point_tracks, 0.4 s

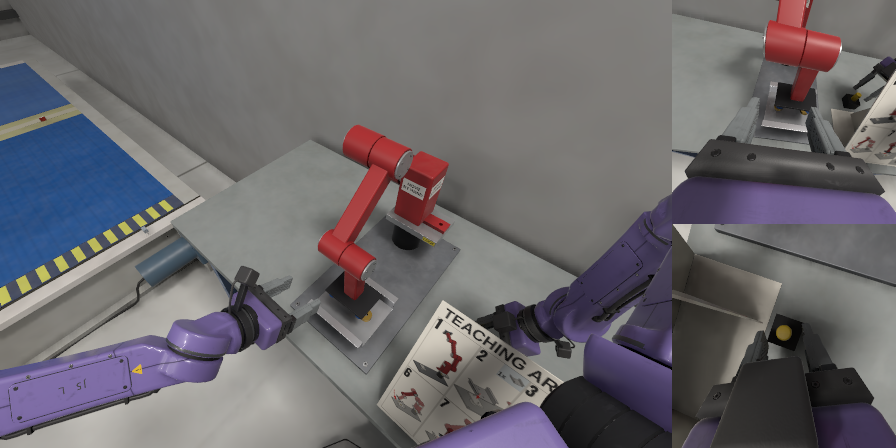R 317 261 670, -51 49 71, 22 -72 66, 50. L -71 137 571, 58 -16 80, 75 49 -44, 66. Base. Head -18 48. Camera 747, 0 -67 -74
0: (526.6, 325.3, 0.585)
1: (477.0, 354.4, 0.647)
2: (474.0, 323.8, 0.693)
10: (247.2, 320.6, 0.475)
11: (314.2, 308.2, 0.552)
12: (283.1, 281.2, 0.590)
base: (0.000, 0.000, 0.000)
head: (-0.315, 0.837)

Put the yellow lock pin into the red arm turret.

0: (517.9, 327.6, 0.598)
1: (470.1, 355.9, 0.660)
2: (467.7, 325.8, 0.706)
10: (247.1, 320.7, 0.475)
11: (314.1, 308.2, 0.552)
12: (283.0, 281.2, 0.590)
head: (-0.312, 0.837)
